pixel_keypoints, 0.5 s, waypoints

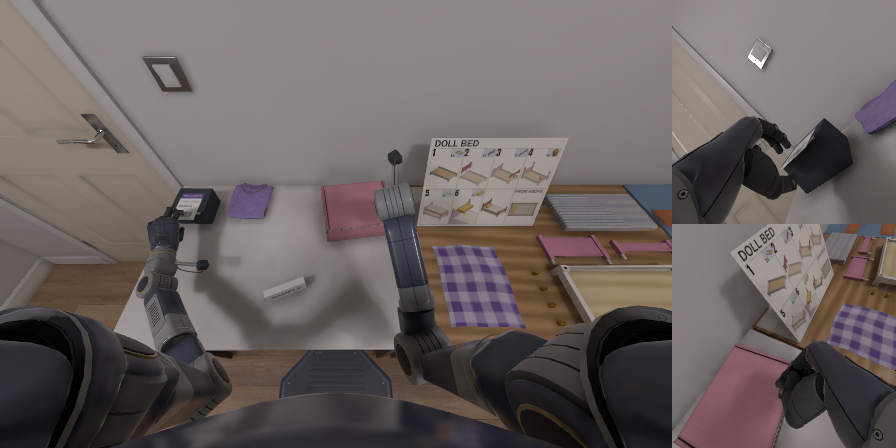R 139 -56 686, -38 -1 93, 92 2 38, 0, tips 21 44 80, 17 48 125, 6 44 74, -10 40 66, -22 39 60. L -508 -7 755, -31 -28 91, -1 95 30, 38, tips 15 -20 124, 24 -73 126, 6 -73 126, -10 -40 66, -22 -39 59. Base. Head 0 56. Camera 1487, 0 -56 -83

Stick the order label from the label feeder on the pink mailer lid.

R573466500t500500500i500500500m500499500r500501500l500500500 L334503528348496522345478528t500488498i500507499m500506498r500500498l500500499 B500500500
